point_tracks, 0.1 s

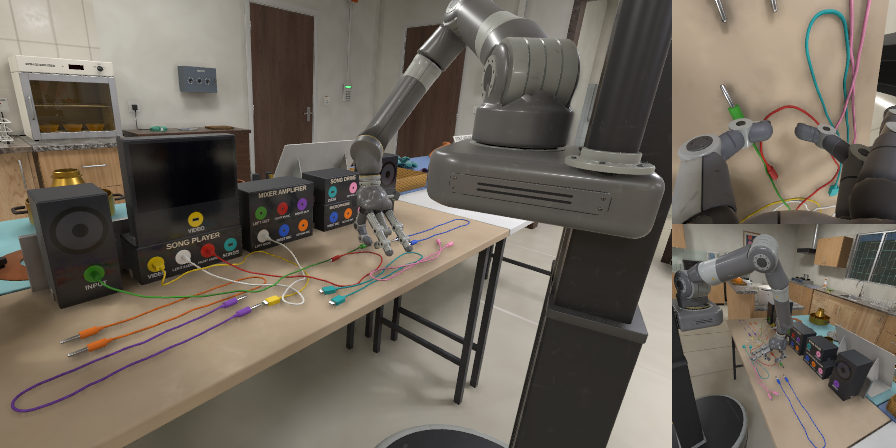R 107 64 1088, 6 98 16, 46 12 -88, 26, tips 0 -26 158, 30 125 157, 0 24 160, -30 124 157. Base. Camera 437, 4 -95 -32
0: (370.0, 203.8, 1.069)
1: (367.7, 243.7, 1.109)
2: (376.4, 246.4, 1.068)
3: (0.000, -0.026, 0.158)
4: (0.030, 0.125, 0.157)
5: (0.000, 0.024, 0.160)
6: (-0.030, 0.124, 0.157)
base: (0.000, 0.000, 0.000)

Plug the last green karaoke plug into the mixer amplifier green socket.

0: (369.8, 198.7, 1.067)
1: (367.4, 238.8, 1.108)
2: (375.9, 241.5, 1.066)
3: (0.000, -0.027, 0.157)
4: (0.030, 0.124, 0.156)
